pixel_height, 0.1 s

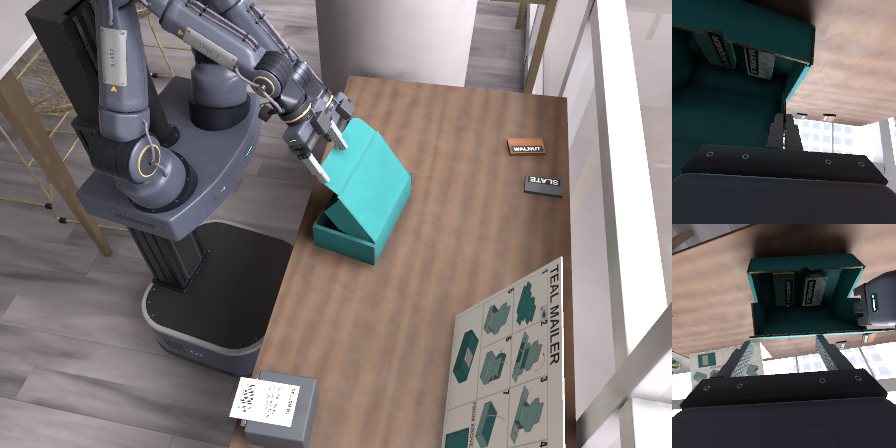R -50 879 853, 47 86 -19, 37 0 93, 90. L 23 964 987, 70 67 -25, 28 7 96, 2. Base. Camera 1112, -4 79 61, 100 5 0

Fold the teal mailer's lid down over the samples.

R324164214500500501500 L365142150500500500498 B500500500
